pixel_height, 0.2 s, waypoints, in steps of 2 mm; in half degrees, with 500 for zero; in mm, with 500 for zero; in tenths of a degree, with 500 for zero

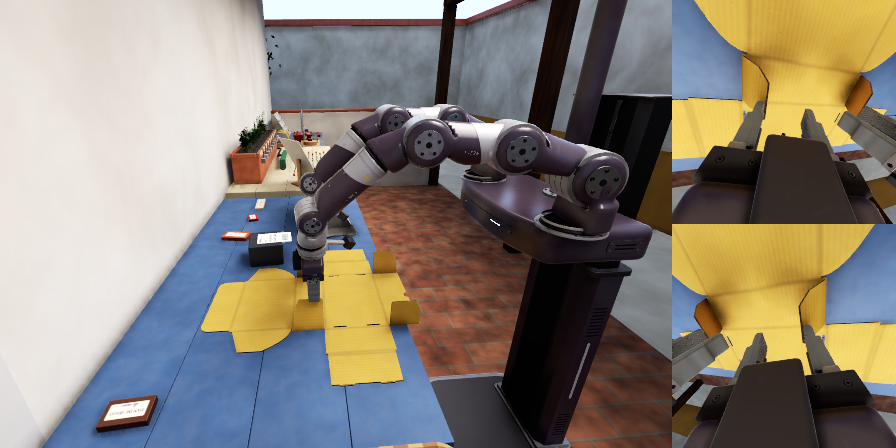R -70 476 855, 0 97 -26, -7 26 96, 54. L -62 476 720, -2 97 26, -7 -26 96, 54. Base. Camera 1344, -1 39 92, 100 1 0

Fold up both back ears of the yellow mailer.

R313273417492500498502 L313294417508500499502
